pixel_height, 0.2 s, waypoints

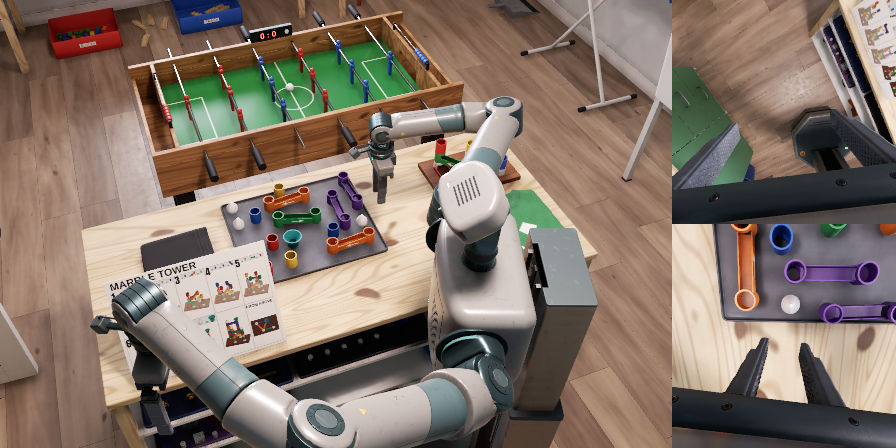R 107 1479 1563, 0 100 1, -22 -1 98, 43. L -316 1109 653, 0 100 0, 3 0 100, 128. Base. Camera 1610, -1 72 70, 100 2 0

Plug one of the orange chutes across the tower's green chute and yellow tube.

R362211116499497500500 L172393501500500500500 B500500501
